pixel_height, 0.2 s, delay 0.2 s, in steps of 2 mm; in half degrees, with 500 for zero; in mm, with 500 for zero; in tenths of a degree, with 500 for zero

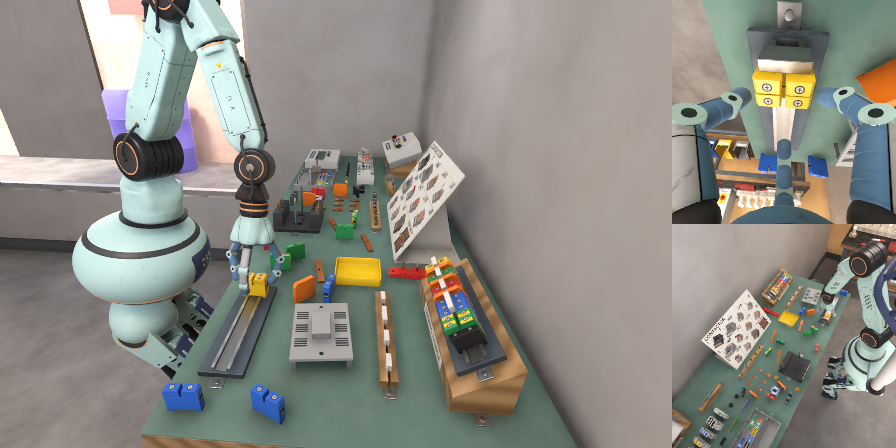R -183 436 603, -7 97 -24, 85 -6 -52, 75, tips 0 -46 147, 40 23 147, -39 23 146. Base. Camera 1328, 1 44 90, 100 -1 0

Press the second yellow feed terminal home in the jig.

R260275453519503486500t500500500i500500500m500499500 B500500500
